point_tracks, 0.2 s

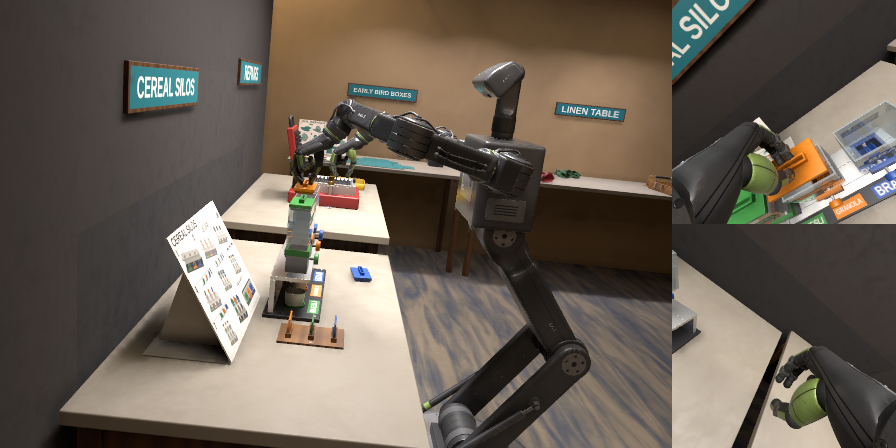R 22 -178 2185, -9 97 23, -99 -11 5, 22, tips 15 28 124, 24 65 125, 6 66 125, -10 40 66, -22 39 60. L -81 -124 1713, -9 97 24, 100 10 0, 8, tips 14 -38 125, 24 -60 126, 6 -61 125, -10 -42 56, -22 -42 51. Base. Camera 605, 10 -97 -22
0: (344.4, 139.7, 2.158)
1: (347.0, 173.8, 2.184)
2: (335.2, 172.6, 2.186)
3: (0.015, 0.028, 0.124)
4: (0.024, 0.065, 0.125)
5: (0.006, 0.066, 0.125)
6: (-0.010, 0.040, 0.066)
7: (-0.022, 0.039, 0.060)
10: (309.8, 136.3, 1.685)
11: (311.2, 179.5, 1.713)
12: (301.4, 178.5, 1.713)
13: (0.014, -0.038, 0.125)
14: (0.024, -0.060, 0.126)
15: (0.006, -0.061, 0.125)
16: (-0.010, -0.042, 0.056)
17: (-0.022, -0.042, 0.051)
base: (0.000, 0.000, 0.000)

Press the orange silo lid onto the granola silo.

0: (344.4, 139.7, 2.158)
1: (347.0, 173.8, 2.184)
2: (335.3, 172.6, 2.186)
4: (0.024, 0.066, 0.126)
10: (310.0, 136.2, 1.684)
11: (309.8, 179.3, 1.713)
12: (302.7, 178.6, 1.713)
13: (0.017, -0.059, 0.117)
14: (0.022, -0.049, 0.122)
15: (0.005, -0.052, 0.121)
16: (-0.011, -0.042, 0.057)
17: (-0.021, -0.041, 0.052)
